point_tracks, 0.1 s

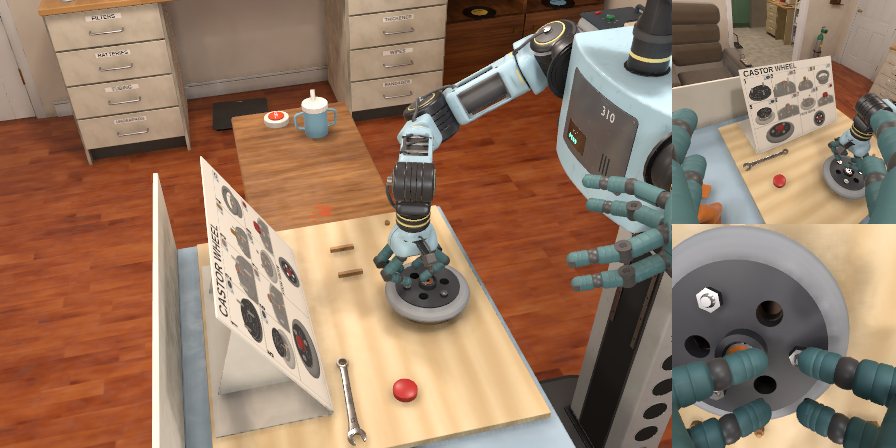R 140 103 1270, 5 79 61, -95 22 -20, 16, tips 19 -16 109, 19 16 109, -19 15 109, -19 -16 109. L 289 7 775, -87 1 49, 36 -67 65, 112, tips 19 66 131, 19 -66 131, -19 -66 131, -19 66 131. Base. Camera 942, -4 -79 -62
0: (411.7, 228.0, 1.197)
1: (419.1, 276.2, 1.274)
2: (401.3, 280.6, 1.266)
3: (0.019, -0.016, 0.109)
4: (0.019, 0.016, 0.109)
5: (-0.019, 0.015, 0.109)
6: (-0.019, -0.016, 0.109)
10: (708.3, 228.5, 0.716)
11: (594.8, 192.3, 0.818)
12: (581.0, 270.6, 0.732)
13: (0.019, 0.066, 0.131)
14: (0.019, -0.066, 0.131)
15: (-0.019, -0.066, 0.131)
16: (-0.019, 0.066, 0.131)
base: (0.000, 0.000, 0.000)

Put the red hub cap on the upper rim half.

0: (426.3, 229.1, 1.190)
1: (434.2, 279.9, 1.262)
2: (414.7, 279.5, 1.265)
4: (0.019, 0.015, 0.109)
5: (-0.019, 0.016, 0.109)
6: (-0.019, -0.015, 0.108)
10: (708.3, 228.5, 0.716)
11: (594.7, 192.4, 0.818)
12: (581.0, 270.5, 0.732)
